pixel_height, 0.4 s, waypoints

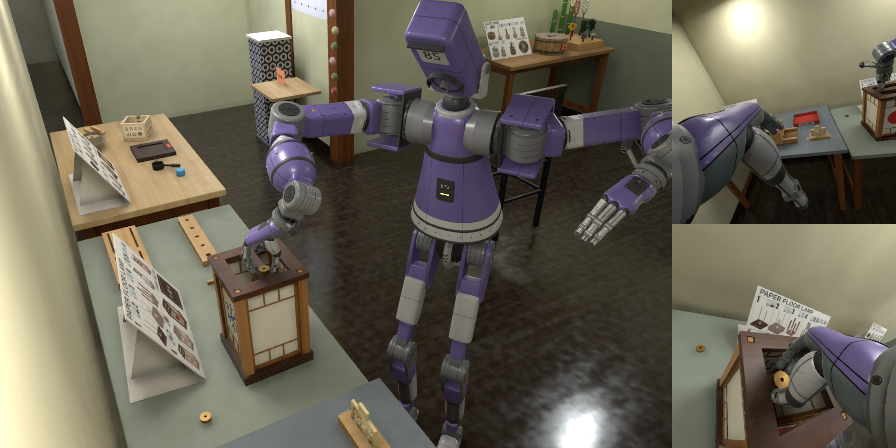R -193 782 1118, 0 100 1, -99 0 15, 31, tips 14 22 125, 24 68 126, 6 68 125, -10 42 57. L 526 605 992, -42 91 4, 64 26 72, 96, tips 15 12 123, 21 -106 124, 4 -106 125, -13 -107 122. Base. Camera 1095, -1 51 86, 100 2 0

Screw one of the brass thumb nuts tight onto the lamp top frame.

R262267312500395499501t501501500i500501500m500501500r500499509 L590228490500500500500 B500500500
